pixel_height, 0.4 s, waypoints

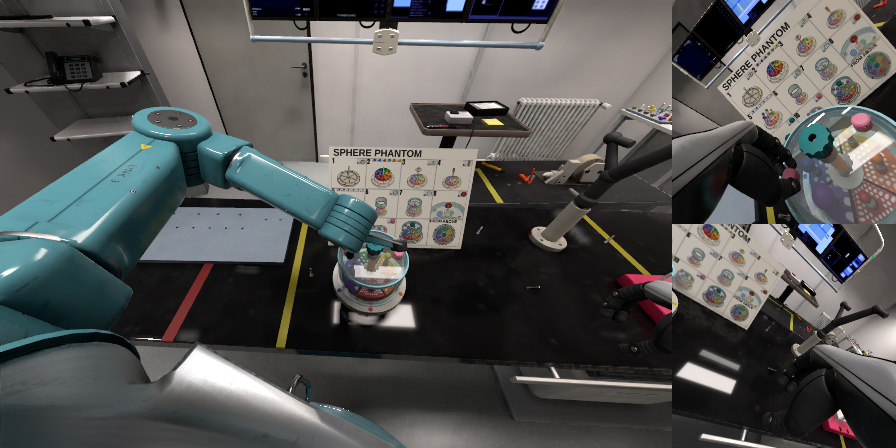R 442 362 128, -1 100 0, 39 0 92, 40, tips 15 19 125, 21 74 125, 4 75 125. L 32 425 336, 1 100 1, 2 1 -100, 12, tips 15 -32 124, 24 -58 125, 6 -60 125. Base. Head 23 45. Camera 563, 0 71 70, 100 0 0

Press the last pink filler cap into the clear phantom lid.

R620329201500500500499t500500500i500500500m500500500 L348250132500500500489t502479493i498510496m500510496 E500500
